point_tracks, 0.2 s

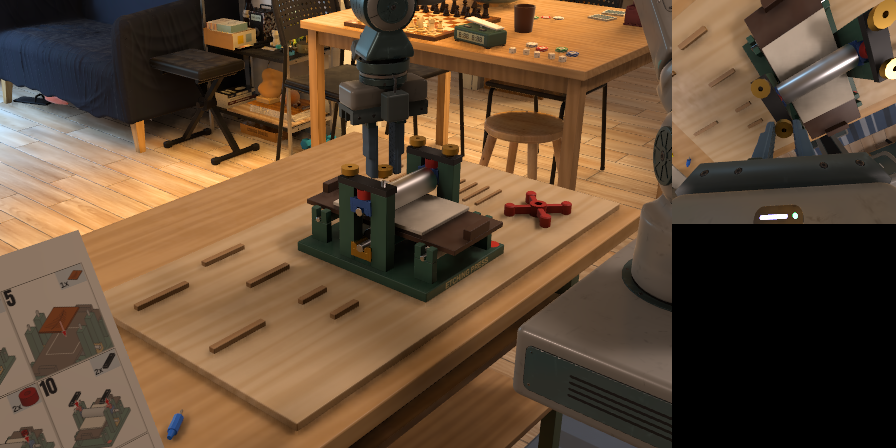R 66 -80 1182, 3 91 42, 92 -19 35, 24. Base. Camera 615, -2 -91 -42
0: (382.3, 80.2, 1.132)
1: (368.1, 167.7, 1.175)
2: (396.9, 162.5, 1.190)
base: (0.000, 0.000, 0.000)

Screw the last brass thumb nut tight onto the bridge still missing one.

0: (382.5, 81.1, 1.135)
1: (376.1, 167.4, 1.180)
2: (389.1, 165.2, 1.187)
